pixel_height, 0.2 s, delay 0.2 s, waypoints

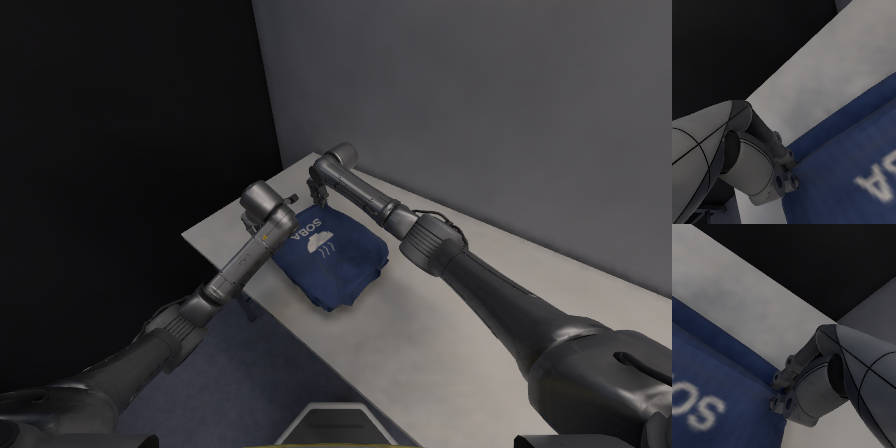R -57 563 640, 6 100 -6, -69 9 72, 0, tips 16 37 134, 26 52 135, 6 55 137, -11 52 131. L -221 565 482, 6 100 -6, 69 -9 -72, 2, tips 16 -34 134, 24 -52 135, 8 -54 137, -11 -52 131. Base. Head 0 46. Camera 645, 0 73 69, 100 0 0

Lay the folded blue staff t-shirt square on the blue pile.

R319202082500502501501t504530487i494484492m500487493r500500501 L266235081500500500498t504470488i496516492m497511493r500500500 B517517500 E504500
